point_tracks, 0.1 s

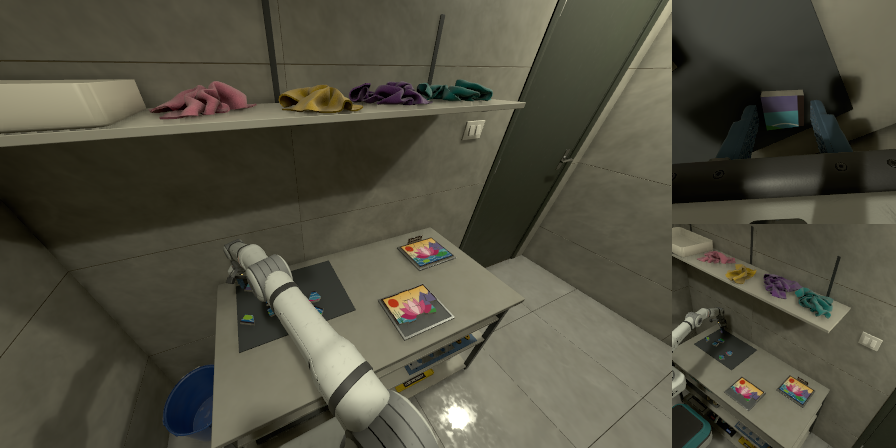R -392 277 1012, 0 79 62, -100 -2 2, 49. Base. Camera 824, 0 -83 -56
0: (241.3, 266.6, 0.938)
1: (255.8, 284.5, 1.011)
2: (240.6, 284.1, 1.013)
base: (0.000, 0.000, 0.000)

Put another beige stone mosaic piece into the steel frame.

0: (241.2, 266.6, 0.939)
1: (254.1, 284.5, 1.012)
2: (242.2, 284.2, 1.013)
